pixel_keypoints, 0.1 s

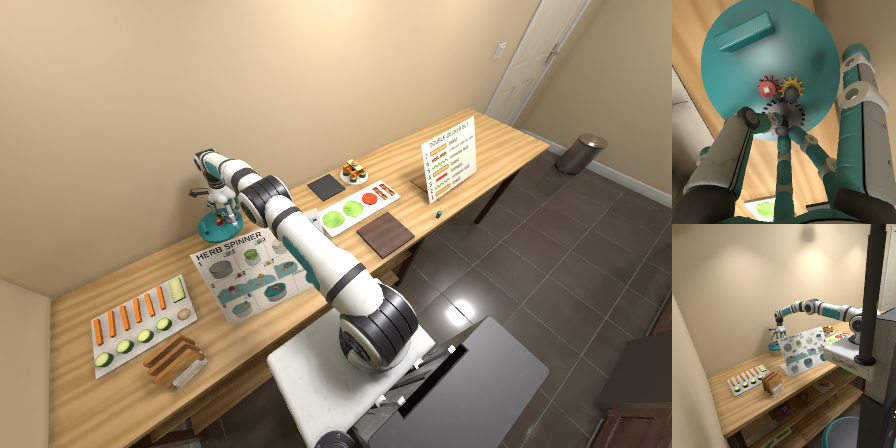R -450 -50 997, -6 65 75, 62 -56 54, 14, tips 0 -17 147, 96 -32 142, 8 11 146, -9 13 147, -100 -32 140. Base. Camera 1740, 0 -62 -79

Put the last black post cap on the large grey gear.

R384449500388485497397477503t500497500i500500500m502502500r498502500l499500500 B500500500
